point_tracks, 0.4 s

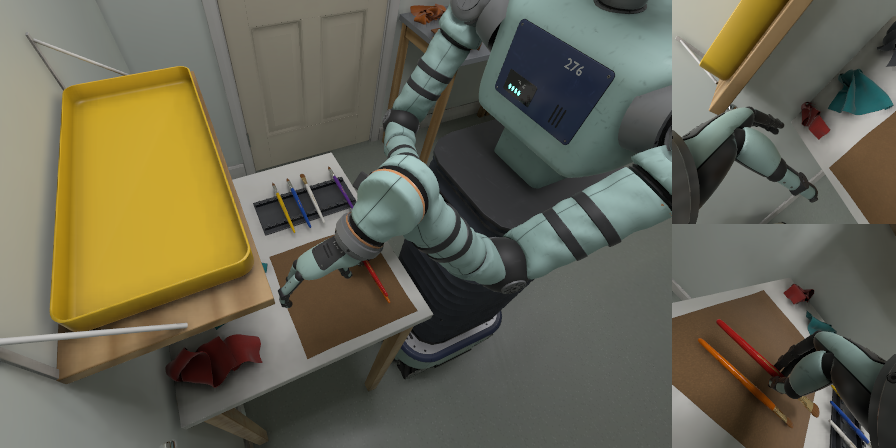R 63 80 763, -3 59 80, -89 35 -29, 7, tips 13 28 104, 18 47 105, 3 48 105. L -28 92 509, -3 59 80, 92 -31 26, 81, tips 13 10 103, 18 -89 104, 3 -90 105. Base. Camera 709, 3 -59 -80
0: (368.3, 227.7, 0.666)
1: (367.9, 256.2, 0.767)
2: (357.6, 260.7, 0.759)
3: (0.013, 0.028, 0.104)
4: (0.018, 0.047, 0.105)
5: (0.003, 0.048, 0.105)
10: (315.0, 240.0, 0.412)
11: (346.8, 272.4, 0.522)
12: (285.0, 296.1, 0.496)
13: (0.013, 0.010, 0.103)
14: (0.018, -0.089, 0.104)
15: (0.003, -0.090, 0.105)
base: (0.000, 0.000, 0.000)

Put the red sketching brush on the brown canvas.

0: (367.9, 233.9, 0.678)
1: (366.3, 261.9, 0.778)
2: (358.8, 265.2, 0.772)
3: (0.014, 0.039, 0.101)
4: (0.017, 0.040, 0.103)
5: (0.004, 0.044, 0.104)
10: (314.9, 239.8, 0.413)
11: (346.7, 272.3, 0.522)
12: (284.9, 296.0, 0.496)
